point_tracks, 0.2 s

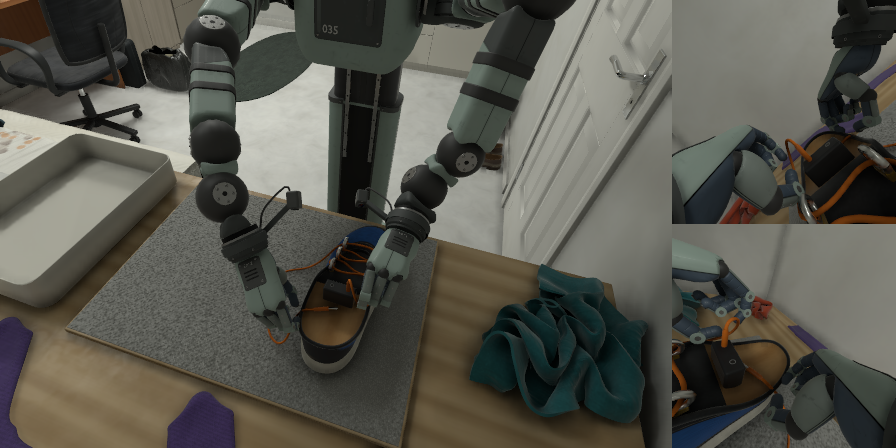R -57 133 573, 43 62 66, 12 68 -72, 8, tips 14 25 90, 14 55 93, 5 37 62, -8 34 56. L 38 114 547, -36 90 25, 23 -18 96, 7, tips 15 -25 91, 15 -54 92, 5 -36 62, -8 -34 55. Base. Camera 582, 3 -71 -71
0: (250.0, 269.0, 0.494)
1: (295.9, 305.3, 0.583)
2: (296.8, 321.4, 0.563)
3: (0.014, 0.025, 0.090)
4: (0.014, 0.055, 0.093)
5: (0.005, 0.037, 0.062)
6: (-0.008, 0.034, 0.056)
10: (395.5, 227.8, 0.517)
11: (363.5, 300.4, 0.560)
12: (360.3, 307.6, 0.534)
13: (0.015, -0.025, 0.091)
14: (0.015, -0.054, 0.092)
15: (0.005, -0.036, 0.062)
16: (-0.008, -0.034, 0.055)
base: (0.000, 0.000, 0.000)

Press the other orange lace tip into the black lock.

0: (250.4, 268.9, 0.494)
1: (296.3, 305.0, 0.583)
2: (297.2, 321.1, 0.563)
4: (0.014, 0.054, 0.093)
5: (0.005, 0.037, 0.063)
6: (-0.008, 0.034, 0.055)
10: (395.7, 227.5, 0.517)
11: (363.6, 300.1, 0.560)
12: (360.5, 307.2, 0.534)
